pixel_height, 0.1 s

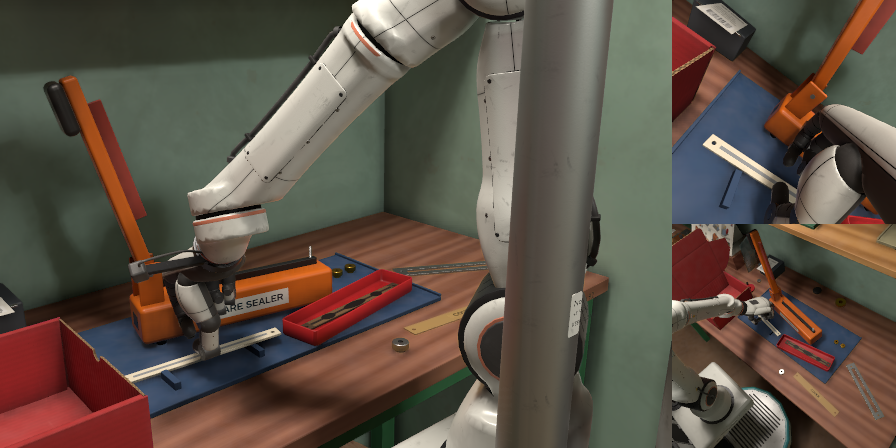R -212 470 894, 2 99 11, -50 -8 86, 13, tips 25 42 154, 25 91 156, 9 61 105, -14 57 94, -30 56 84. Camera 507, 0 30 95, 100 1 0

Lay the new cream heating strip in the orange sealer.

R198348030498500500500t500500500i500500500m500500500r500501500l500500500
